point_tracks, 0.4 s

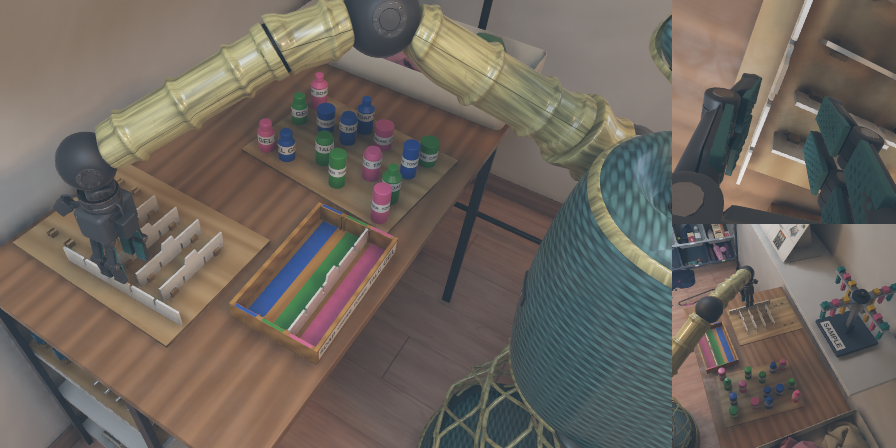R -375 63 1040, -3 68 74, 43 -65 62, 46. Camera 1726, 3 -67 -74
0: (105.4, 211.8, 0.951)
1: (110.4, 271.8, 1.019)
2: (135.0, 246.0, 1.060)

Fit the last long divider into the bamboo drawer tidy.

0: (93.4, 212.0, 0.951)
1: (97.3, 271.4, 1.020)
2: (124.8, 246.9, 1.059)
